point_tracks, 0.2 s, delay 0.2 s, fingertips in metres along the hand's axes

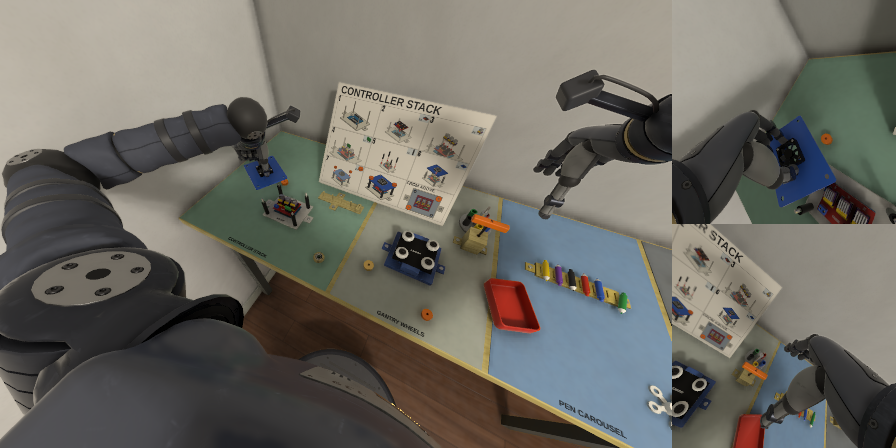R 356 -62 380, 0 60 80, 45 -71 53, 96, tips 15 -12 123, 21 106 124, 4 106 125, -13 107 122, -28 104 102. L -211 -165 648, 0 60 80, 51 69 -51, 22, tips 15 -21 125, 16 -71 125, 7 -44 63, -10 -42 57, -22 -41 52. Head 27 53. Camera 1361, 0 -60 -80
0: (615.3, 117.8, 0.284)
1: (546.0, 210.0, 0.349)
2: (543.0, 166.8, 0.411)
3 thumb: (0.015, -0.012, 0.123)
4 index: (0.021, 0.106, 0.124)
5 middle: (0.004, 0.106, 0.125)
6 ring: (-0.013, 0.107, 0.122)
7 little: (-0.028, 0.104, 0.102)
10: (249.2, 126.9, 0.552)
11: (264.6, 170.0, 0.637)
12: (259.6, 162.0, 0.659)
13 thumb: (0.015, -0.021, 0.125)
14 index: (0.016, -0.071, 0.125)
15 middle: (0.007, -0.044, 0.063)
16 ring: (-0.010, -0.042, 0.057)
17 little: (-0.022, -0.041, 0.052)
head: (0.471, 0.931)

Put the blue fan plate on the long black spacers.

0: (615.9, 118.0, 0.284)
1: (546.4, 210.2, 0.349)
2: (543.3, 166.9, 0.411)
10: (264.5, 134.7, 0.520)
11: (279.0, 176.7, 0.611)
12: (272.0, 172.7, 0.620)
13 thumb: (0.016, -0.032, 0.122)
14 index: (0.017, -0.059, 0.122)
16 ring: (-0.011, -0.043, 0.056)
